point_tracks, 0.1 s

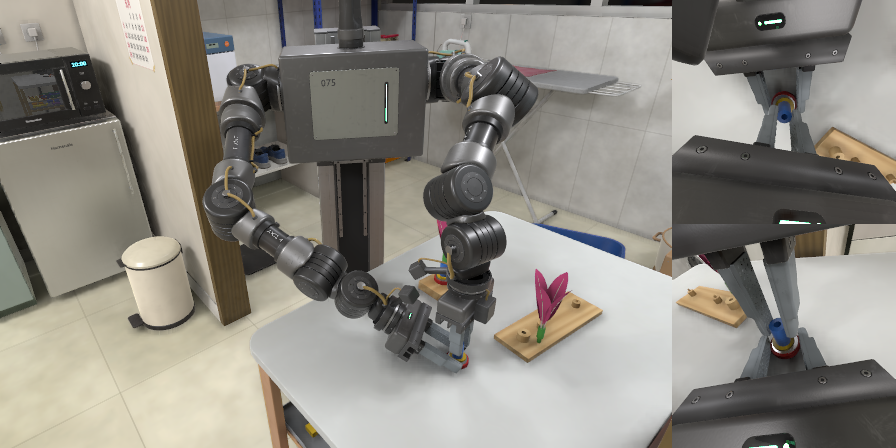R 215 236 798, 86 50 -12, -38 46 -80, 39. L 217 209 781, 4 87 49, 66 -39 64, 18. Base. Camera 1396, -4 -87 -48
0: (396.5, 319.1, 0.812)
1: (457.6, 343.5, 0.822)
2: (452.2, 366.3, 0.775)
10: (466.0, 287.3, 0.722)
11: (464.1, 336.1, 0.793)
12: (453.7, 348.3, 0.768)
base: (0.000, 0.000, 0.000)

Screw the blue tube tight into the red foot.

0: (396.3, 319.3, 0.811)
1: (457.1, 344.5, 0.819)
2: (452.4, 365.0, 0.777)
10: (465.8, 287.1, 0.723)
11: (465.4, 334.4, 0.797)
12: (452.0, 349.7, 0.766)
